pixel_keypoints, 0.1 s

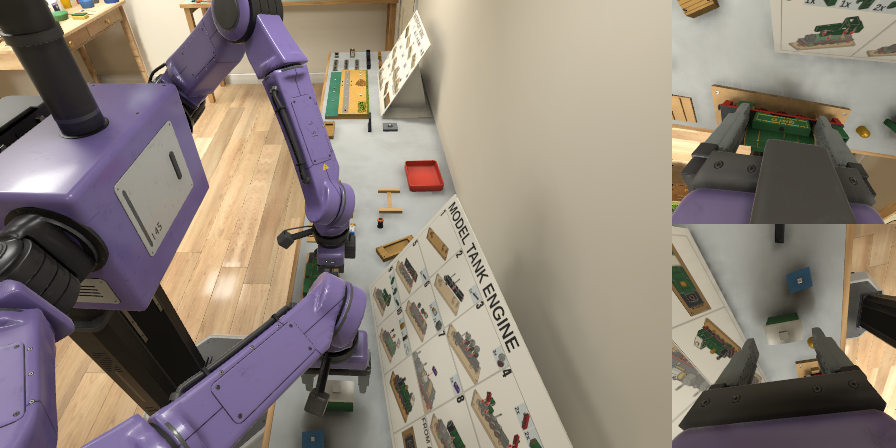R 0 258 616, 3 72 69, -100 -1 6, 76. L -5 114 797, 3 73 69, -5 69 -72, 94. Base. Camera 701, -3 -72 -69

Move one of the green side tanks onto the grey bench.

L495519500496600519498558483 B500500500
